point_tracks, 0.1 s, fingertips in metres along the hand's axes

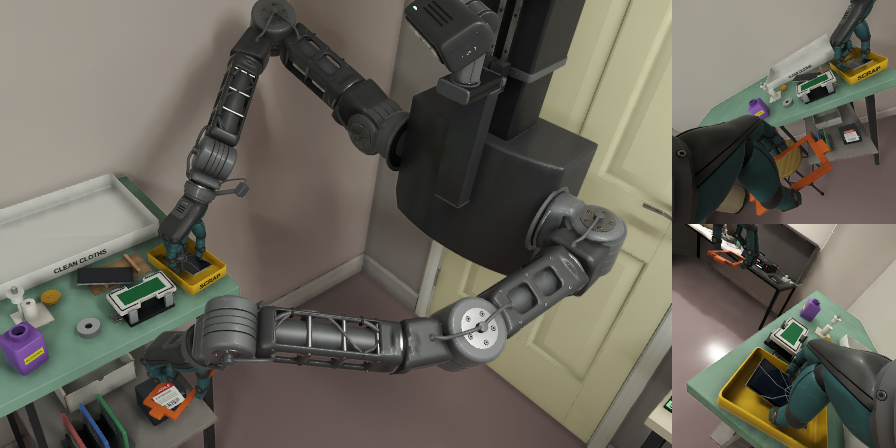R -307 78 1294, -4 81 58, -65 42 -63, 26, tips 15 19 124, 16 74 125, 6 45 63, -10 43 56. L -245 249 992, -9 78 62, 90 33 -29, 54, tips 15 -11 124, 23 -80 125, 6 -80 125, -10 -43 56. Base. Camera 907, 9 -78 -62
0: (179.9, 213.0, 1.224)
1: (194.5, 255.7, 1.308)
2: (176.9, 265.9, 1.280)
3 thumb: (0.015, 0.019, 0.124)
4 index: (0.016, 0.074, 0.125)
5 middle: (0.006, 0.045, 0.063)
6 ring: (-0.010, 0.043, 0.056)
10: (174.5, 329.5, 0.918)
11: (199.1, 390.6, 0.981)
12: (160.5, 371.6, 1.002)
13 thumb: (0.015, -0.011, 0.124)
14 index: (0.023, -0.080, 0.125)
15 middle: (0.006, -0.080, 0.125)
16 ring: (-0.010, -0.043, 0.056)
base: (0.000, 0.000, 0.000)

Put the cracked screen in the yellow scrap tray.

0: (179.9, 212.8, 1.224)
1: (195.1, 255.3, 1.309)
2: (176.1, 266.2, 1.278)
3 thumb: (0.015, 0.016, 0.124)
4 index: (0.016, 0.077, 0.125)
10: (174.4, 329.3, 0.917)
11: (195.1, 388.5, 0.983)
12: (164.2, 373.4, 1.000)
13 thumb: (0.017, -0.039, 0.119)
14 index: (0.022, -0.066, 0.123)
15 middle: (0.006, -0.067, 0.122)
